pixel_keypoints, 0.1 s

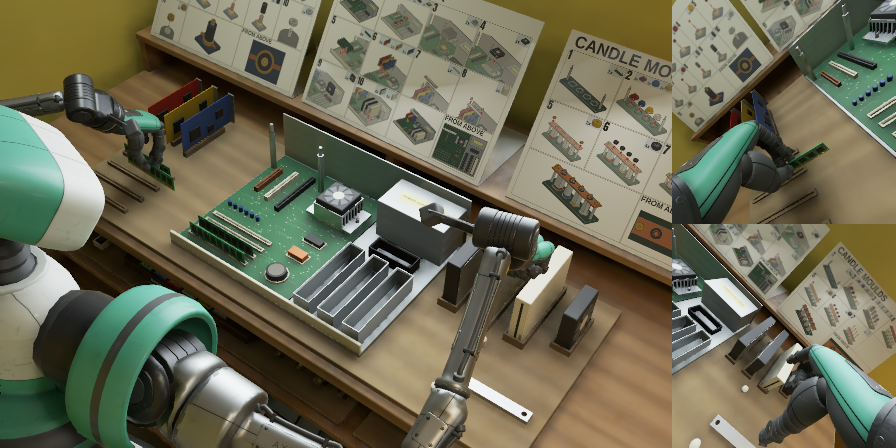R 238 87 1154, 1 74 68, 47 -60 65, 72, tips 15 -12 123, 16 106 124, 6 44 75, -10 40 66, -21 39 60. L -352 -115 1523, -2 73 68, -61 53 -59, 0, tips 15 -39 124, 24 -53 126, 6 -53 125, -10 -41 57, -21 -41 52. Base. Camera 1026, 0 -74 -68

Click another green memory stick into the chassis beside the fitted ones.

R675497500653623499676557501t500500500i500500500m500500500r500500500l500500500 L324343480327426481335419482t502483493i497509496m500508496r499499499l500499498 B500500500
